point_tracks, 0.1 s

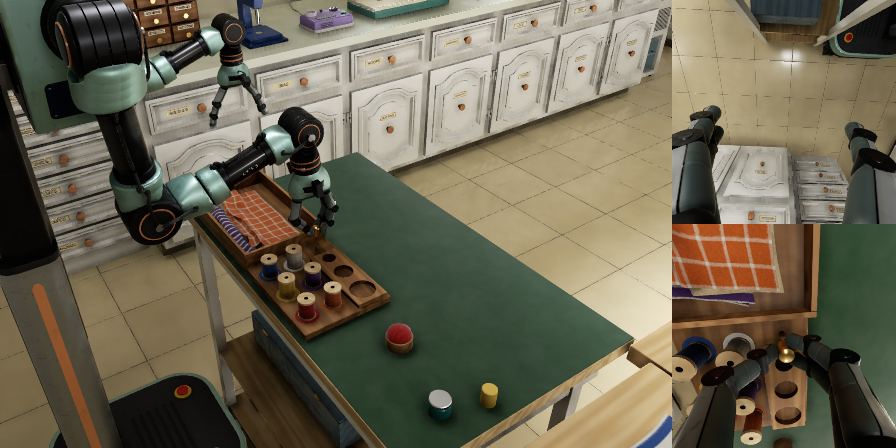R -44 7 1334, 10 80 60, 84 -39 38, 7, tips 0 -13 145, 12 10 147, -12 13 146. L -269 -301 1734, 2 83 56, -84 32 -44, 126, tips 0 75 145, 12 -74 147, -12 -74 146. Base. Camera 827, -2 -83 -56
0: (307.1, 178.7, 1.262)
1: (308.6, 228.8, 1.328)
2: (319.5, 223.8, 1.339)
3: (0.000, -0.013, 0.145)
4: (0.012, 0.010, 0.147)
5: (-0.012, 0.013, 0.146)
10: (232.3, 71.7, 1.666)
11: (212.6, 120.2, 1.702)
12: (260.9, 107.4, 1.766)
13: (0.000, 0.075, 0.145)
14: (0.012, -0.074, 0.147)
15: (-0.012, -0.074, 0.146)
base: (0.000, 0.000, 0.000)

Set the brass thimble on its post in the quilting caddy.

0: (307.0, 181.2, 1.265)
1: (309.9, 230.4, 1.333)
2: (317.9, 226.7, 1.341)
3: (0.000, -0.007, 0.143)
4: (0.012, 0.004, 0.144)
5: (-0.012, 0.008, 0.144)
10: (232.3, 71.7, 1.666)
11: (212.5, 120.2, 1.702)
12: (260.9, 107.3, 1.765)
